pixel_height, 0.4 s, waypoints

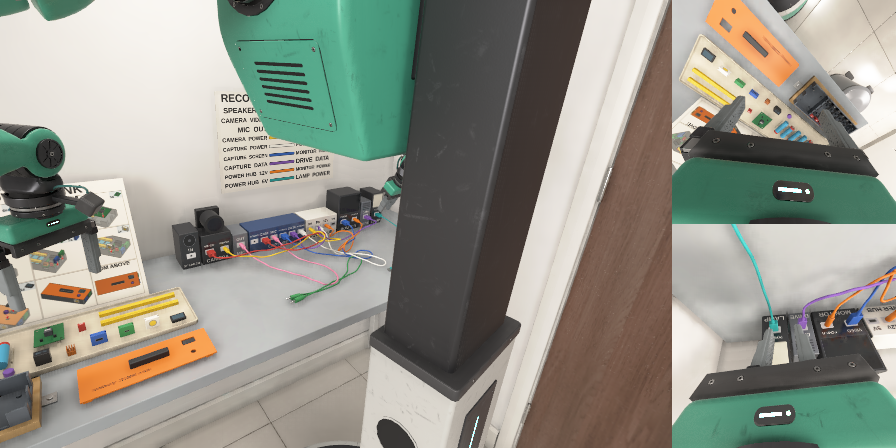R 201 457 1274, -33 87 37, -74 0 -67, 30. L -422 335 508, 0 100 0, -36 0 -93, 110. Base. Camera 548, 2 39 92, 100 -5 0

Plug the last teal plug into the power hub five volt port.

R388218087499449500500 L058281212 B500500500
